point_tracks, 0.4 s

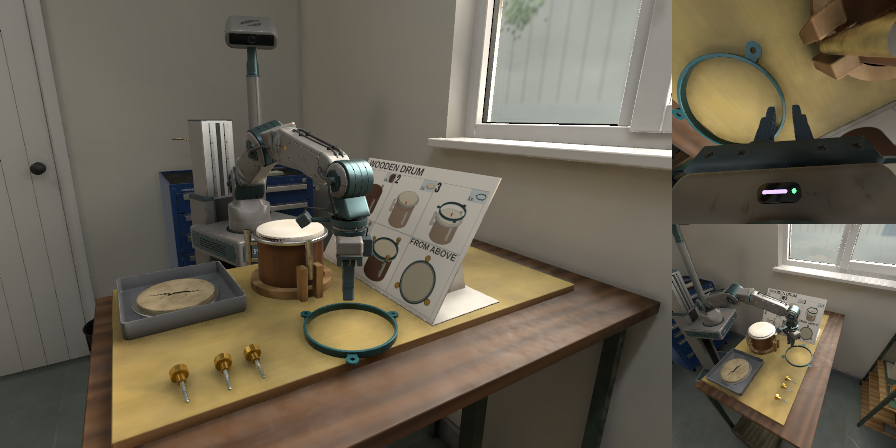R 24 133 768, -1 96 26, -1 -27 96, 23. Base. Camera 1252, 0 -96 -27
0: (347.9, 231.8, 0.736)
1: (347.4, 294.4, 0.747)
2: (346.5, 285.0, 0.789)
base: (0.000, 0.000, 0.000)

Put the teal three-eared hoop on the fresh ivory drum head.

0: (348.9, 235.3, 0.739)
1: (348.4, 297.6, 0.750)
2: (347.5, 288.1, 0.792)
